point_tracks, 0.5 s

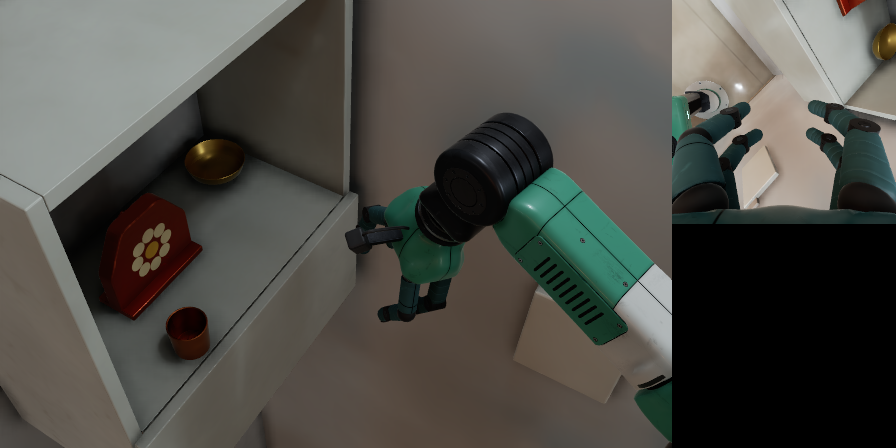R 59 53 819, -28 39 88, -28 -91 32, 64, tips 18 -45 146, 18 35 147, -18 35 147, -18 -35 147. Camera 2221, 0 -67 -74
0: (429.8, 229.4, 0.713)
1: (399.5, 305.9, 0.806)
2: (377.0, 236.2, 0.832)
3: (0.018, -0.045, 0.146)
4: (0.018, 0.035, 0.147)
5: (-0.018, 0.035, 0.147)
6: (-0.018, -0.035, 0.147)

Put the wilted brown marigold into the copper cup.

0: (360.3, 233.3, 0.728)
1: (294.7, 279.5, 0.814)
2: (315.5, 243.5, 0.841)
3: (0.018, -0.029, 0.146)
4: (0.018, 0.022, 0.145)
5: (-0.018, 0.022, 0.145)
6: (-0.018, -0.022, 0.145)
